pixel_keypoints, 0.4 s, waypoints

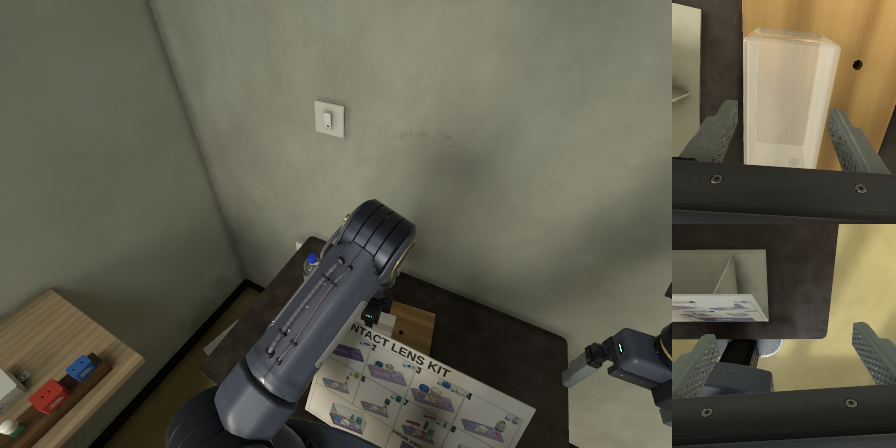R 401 244 425, 0 73 69, 91 28 -29, 110. L 107 278 882, 0 72 69, 37 -64 67, 74. Base. Camera 1590, 0 -72 -69

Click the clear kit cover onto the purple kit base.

R846702500728725500836786500 L539605500538629483533649518 B500500500
